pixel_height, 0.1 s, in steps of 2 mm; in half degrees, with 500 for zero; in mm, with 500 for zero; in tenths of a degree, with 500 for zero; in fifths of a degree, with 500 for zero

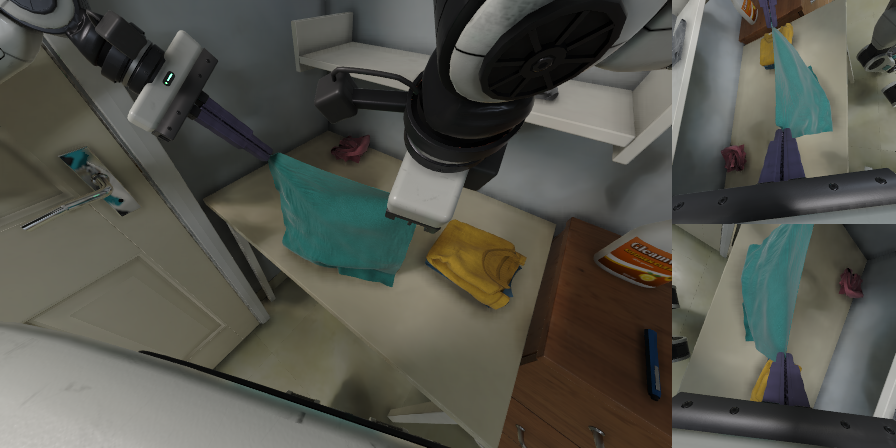R 110 228 242, 16 87 47, 39 -49 78, 2. L -132 216 362, 60 77 19, -39 50 -78, 1. Base. Head 14 49. Camera 1286, 0 75 66, 100 0 0

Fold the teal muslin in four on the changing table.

R410200523503500499498 L270153528503500498499 B500500500 E500499
